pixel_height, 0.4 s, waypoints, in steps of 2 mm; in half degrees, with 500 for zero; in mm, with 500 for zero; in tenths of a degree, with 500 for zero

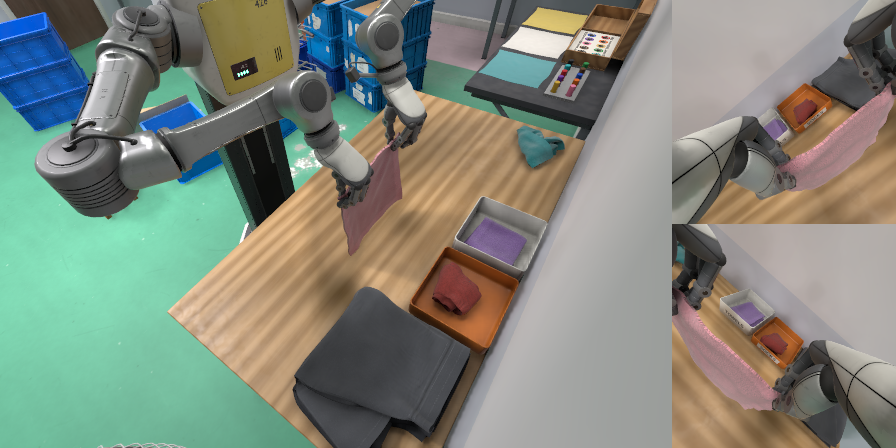R -15 530 506, -18 98 10, 85 21 -49, 0, tips 17 42 135, 27 54 136, 6 54 137, -11 51 132. L 105 528 668, -16 98 13, -73 -20 66, 0, tips 17 -41 135, 24 -56 136, 6 -55 136, -11 -52 132. Base. Camera 1601, -5 78 63, 100 7 0

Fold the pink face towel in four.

R346194536500500500501t502519493i496489495m500492496 L394142537t503479492i497513494m499507496r500500500
